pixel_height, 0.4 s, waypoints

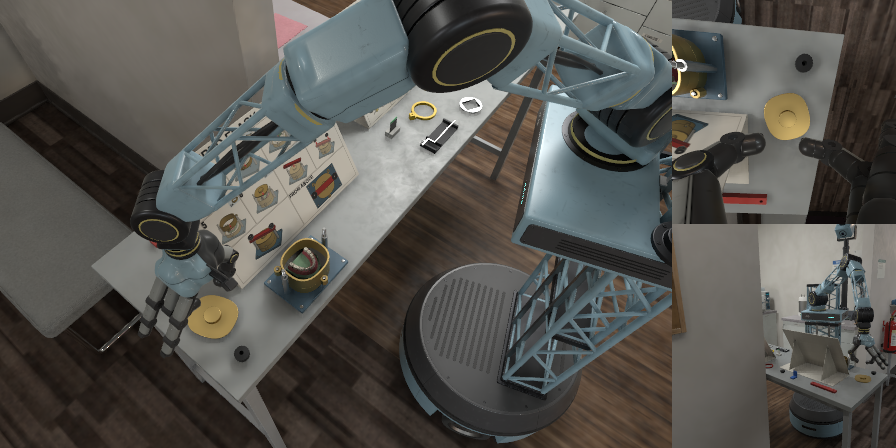R -247 824 396, -1 100 -2, -60 -2 -80, 40, tips 0 -35 160, 30 123 159, 0 28 158, -30 123 159. Base. Camera 924, 0 83 56, 100 0 0

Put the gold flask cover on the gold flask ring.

R205306057500532501506t500499498i500502498m500505502r500502498 B500500500
